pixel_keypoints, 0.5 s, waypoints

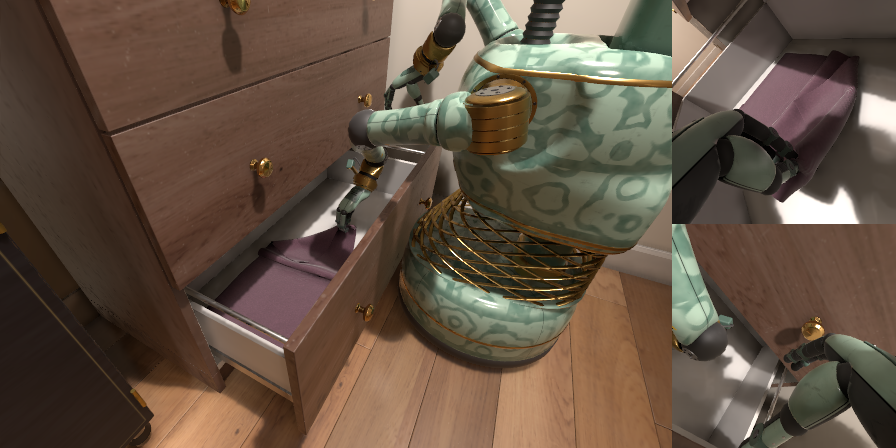R 170 -273 774, 21 66 72, -78 -33 53, 81, tips 13 -10 103, 18 89 104, 3 90 105. L 26 5 862, -5 78 63, 60 -48 64, 0, tips 14 -40 101, 19 -49 106, 4 -45 104. Camera 705, 0 -79 -61

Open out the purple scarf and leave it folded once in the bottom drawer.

R565256500t500500500 L518462556518500570514507573t504474483i497525486m500510495
